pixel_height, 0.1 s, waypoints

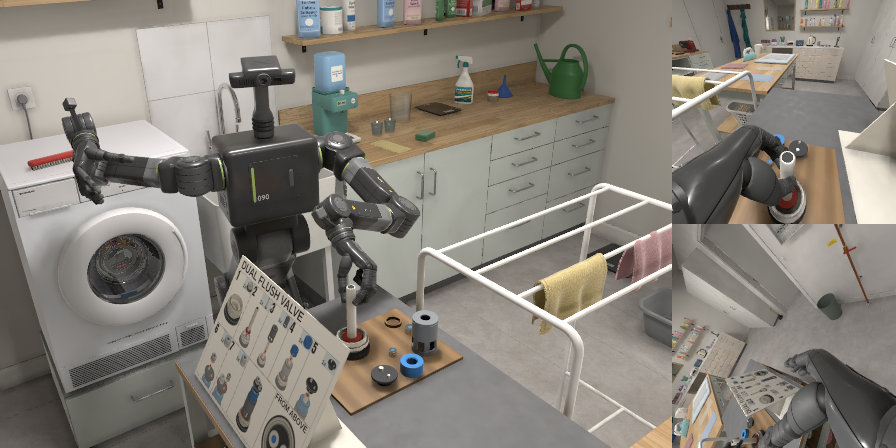R -533 487 1314, 90 22 -38, -44 37 -82, 96, tips 15 -12 123, 21 106 124, 4 106 125, -13 107 122, -28 104 102. L 12 752 1173, -24 81 -54, -90 2 43, 15, tips 15 -32 124, 23 -61 125, 7 -62 125, -10 -43 55, -22 -42 50. Base. Camera 902, -1 43 90, 100 3 0

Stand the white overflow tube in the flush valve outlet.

R112175415500500500500 L351299148500500500486t502490497i500506498m500506497r500500500l501501501 B500500500
